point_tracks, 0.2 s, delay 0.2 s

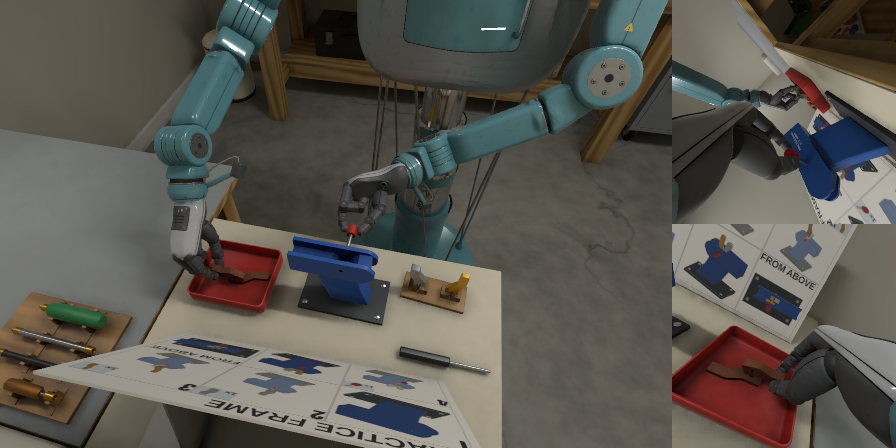R -218 82 712, 25 68 69, -31 73 -61, 1, tips 15 34 124, 16 56 125, 7 45 63. L 30 5 663, -29 76 -58, 96 21 -20, 4, tips 15 -34 124, 16 -60 125, 7 -44 65. Base. Camera 636, -3 -62 -78
0: (178.9, 223.5, 0.630)
1: (216.9, 264.1, 0.719)
2: (211.0, 273.6, 0.706)
3: (0.015, 0.034, 0.124)
4: (0.016, 0.056, 0.125)
5: (0.007, 0.045, 0.063)
10: (370.0, 176.5, 0.733)
11: (359.6, 227.4, 0.661)
12: (346.0, 224.4, 0.665)
13: (0.015, -0.034, 0.124)
14: (0.016, -0.060, 0.125)
15: (0.007, -0.044, 0.065)
base: (0.000, 0.000, 0.000)

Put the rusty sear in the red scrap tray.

0: (178.4, 227.1, 0.641)
1: (215.6, 266.9, 0.729)
2: (210.1, 275.9, 0.717)
3: (0.018, 0.046, 0.120)
4: (0.018, 0.044, 0.121)
5: (0.007, 0.045, 0.062)
10: (370.0, 176.4, 0.733)
11: (358.6, 227.0, 0.661)
12: (347.1, 224.5, 0.665)
13: (0.014, -0.039, 0.123)
14: (0.017, -0.054, 0.124)
15: (0.007, -0.044, 0.064)
